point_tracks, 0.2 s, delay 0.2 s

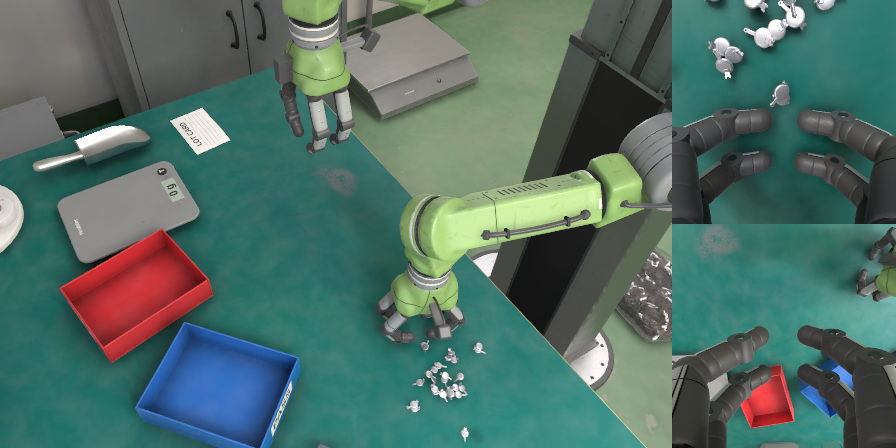R -27 -128 834, 0 65 76, 50 66 -56, 22, tips 18 -19 147, 18 19 146, -18 19 147, -18 -19 147. L 128 166 955, 0 64 76, -98 13 -11, 18, tips 18 17 131, 18 -17 131, -18 -17 131, -18 17 130. Camera 834, 0 -65 -76
0: (313.7, 56.7, 0.743)
1: (308.4, 122.5, 0.846)
2: (323.1, 139.8, 0.823)
3: (0.018, -0.019, 0.147)
4: (0.018, 0.019, 0.146)
5: (-0.018, 0.019, 0.147)
6: (-0.018, -0.019, 0.147)
10: (424.5, 284.6, 0.863)
11: (404.4, 329.3, 0.953)
12: (427.4, 325.6, 0.957)
13: (0.018, 0.017, 0.131)
14: (0.018, -0.017, 0.131)
15: (-0.018, -0.017, 0.131)
16: (-0.018, 0.017, 0.130)

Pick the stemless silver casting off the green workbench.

0: (314.0, 56.6, 0.743)
1: (308.7, 122.3, 0.846)
2: (323.4, 139.6, 0.823)
3: (0.018, -0.019, 0.146)
4: (0.018, 0.019, 0.147)
5: (-0.018, 0.020, 0.147)
6: (-0.018, -0.020, 0.147)
10: (423.6, 287.5, 0.859)
11: (403.4, 332.1, 0.949)
12: (426.5, 328.4, 0.953)
16: (-0.018, 0.016, 0.130)
